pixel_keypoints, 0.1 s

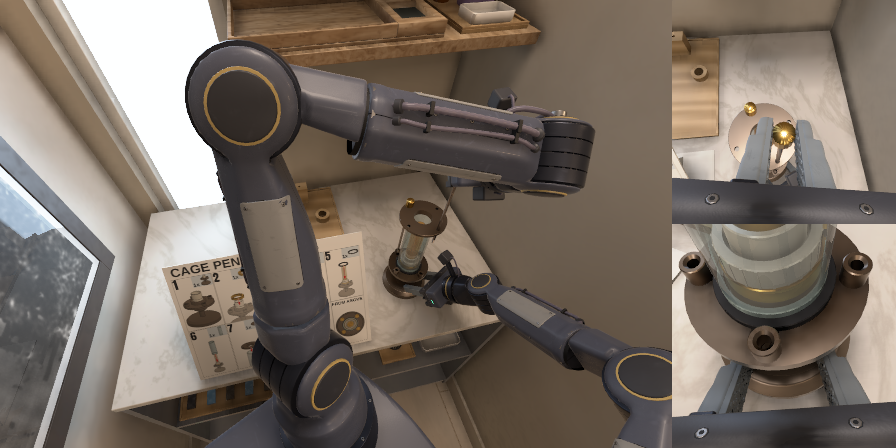R 221 161 874, -48 5 87, 73 -52 44, 50. L 221 -87 559, -3 -7 100, 100 -3 3, 17. Base. Head 54 50. Camera 1541, 0 -64 -77

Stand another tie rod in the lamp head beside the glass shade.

R611595506570597508585578504 L651439551627443540609444541 B500500500 E499500
